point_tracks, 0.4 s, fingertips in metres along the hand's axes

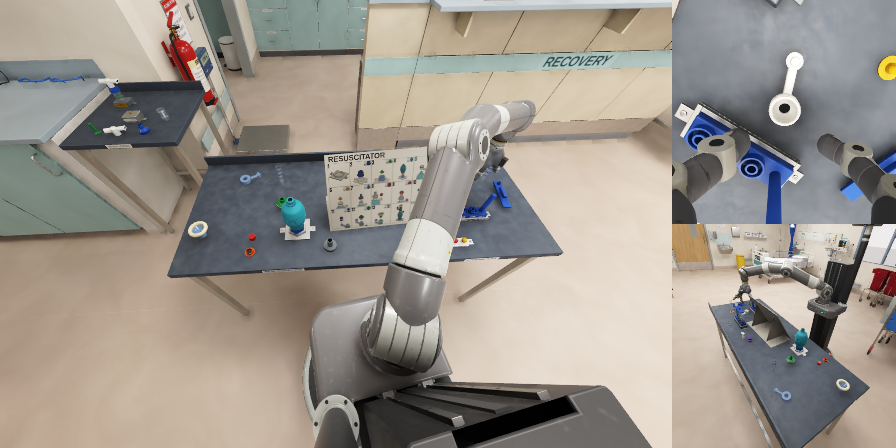R 552 -178 925, 2 55 84, 80 -51 31, 59, tips 0 -42 175, 30 125 157, 0 40 178, -30 123 159. Base. Camera 781, 0 -57 -82
0: (485.3, 156.2, 0.825)
1: (463.6, 183.9, 0.913)
2: (475.6, 175.2, 0.937)
3 thumb: (0.000, -0.042, 0.175)
4 index: (0.030, 0.125, 0.157)
5 middle: (0.000, 0.040, 0.178)
6 ring: (-0.030, 0.123, 0.159)
base: (0.000, 0.000, 0.000)

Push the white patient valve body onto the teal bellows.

0: (481.6, 162.0, 0.851)
1: (461.0, 188.3, 0.939)
2: (472.9, 179.7, 0.964)
4 index: (0.030, 0.124, 0.157)
6 ring: (-0.030, 0.125, 0.157)
